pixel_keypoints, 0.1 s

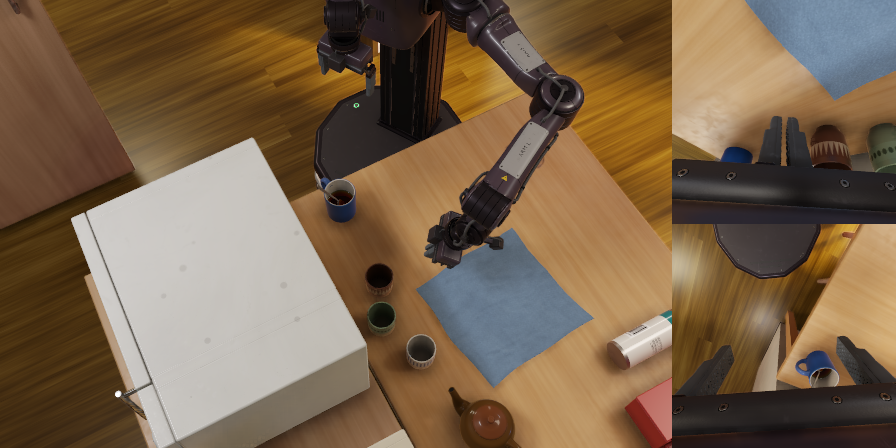R 26 -329 1711, 6 45 89, 84 46 -29, 110. L 214 61 1700, -32 29 90, -23 90 -37, 5. Camera 2353, -6 -46 -89

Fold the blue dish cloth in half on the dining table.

R508231500487266500535301500 L630519505612551506615532507
